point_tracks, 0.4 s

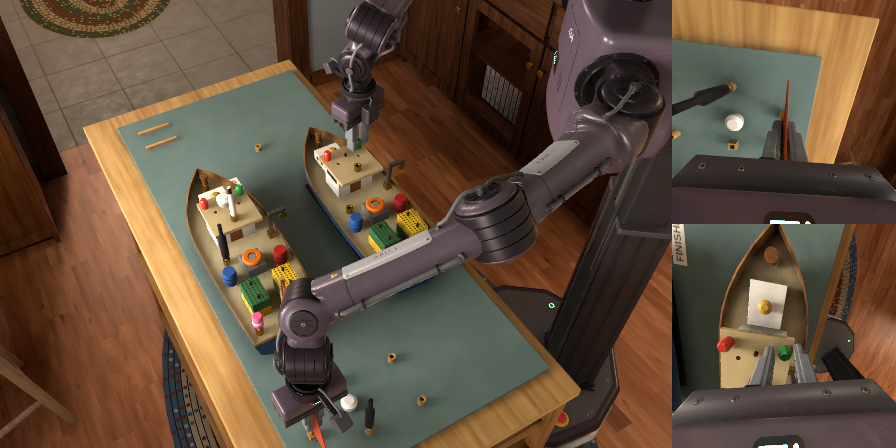R 47 -179 1451, 2 66 75, 72 -53 45, 25. L -40 327 1125, 1 66 75, -87 38 -32, 7. Base. Camera 1135, -1 -66 -75
0: (357.4, 94.7, 1.361)
1: (349.5, 144.7, 1.440)
2: (364.2, 134.8, 1.461)
10: (308.1, 384.9, 1.035)
11: (304.0, 423.8, 1.120)
12: (318.4, 416.0, 1.129)
base: (0.000, 0.000, 0.000)

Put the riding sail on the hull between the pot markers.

0: (358.8, 77.0, 1.340)
1: (339.1, 136.7, 1.403)
2: (376.7, 112.0, 1.455)
10: (310.3, 361.0, 1.016)
11: (308.0, 401.9, 1.102)
12: (318.7, 396.2, 1.108)
